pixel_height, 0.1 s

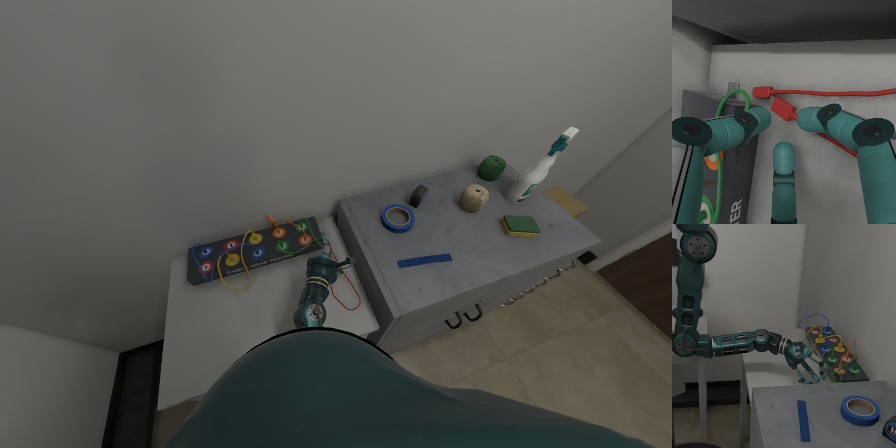R -27 694 387, 12 69 71, -11 72 -68, 25, tips 0 -21 152, 18 10 152, -18 11 153. Base. Camera 740, 0 79 61, 100 0 0

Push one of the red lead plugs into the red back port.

R327256040501493500500t500500500i500500500m500501500 B500500500
